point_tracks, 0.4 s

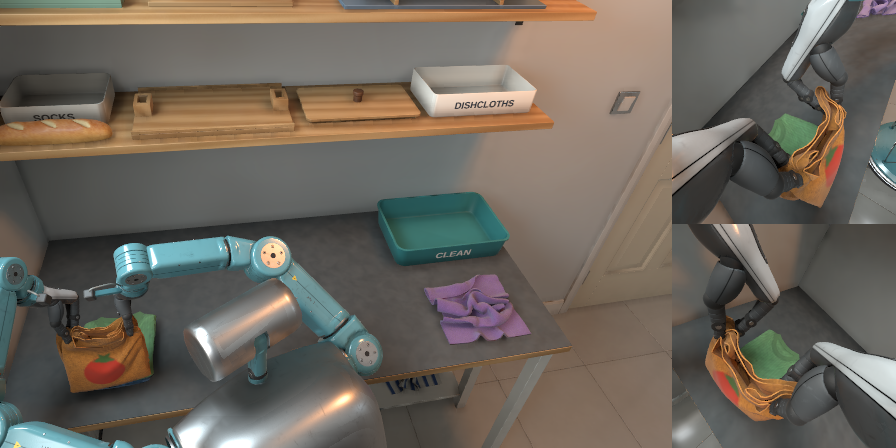R -476 236 1149, -5 95 32, -46 -31 83, 1, tips 12 32 124, 21 46 124, 9 50 126. L -593 245 1125, 8 94 33, -21 34 -92, 2, tips 19 -32 125, 21 -50 125, 3 -48 125. Base. Camera 1950, 7 -76 -64
0: (121.8, 278.4, 1.111)
1: (127.0, 328.5, 1.140)
2: (125.8, 324.0, 1.158)
3: (0.012, 0.032, 0.124)
4: (0.021, 0.046, 0.124)
5: (0.009, 0.050, 0.126)
10: (55.5, 284.2, 1.085)
11: (66.3, 335.2, 1.115)
12: (73.0, 330.0, 1.135)
13: (0.019, -0.032, 0.125)
14: (0.021, -0.050, 0.125)
15: (0.003, -0.048, 0.125)
base: (0.000, 0.000, 0.000)

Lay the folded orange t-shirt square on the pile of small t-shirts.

0: (124.4, 272.9, 1.149)
1: (129.5, 322.7, 1.172)
2: (128.3, 319.2, 1.189)
3: (0.019, 0.069, 0.108)
4: (0.018, 0.025, 0.112)
5: (0.005, 0.039, 0.119)
10: (60.1, 279.7, 1.119)
11: (70.4, 330.2, 1.143)
12: (76.2, 325.9, 1.162)
13: (0.020, -0.071, 0.107)
14: (0.018, -0.025, 0.112)
15: (0.005, -0.036, 0.118)
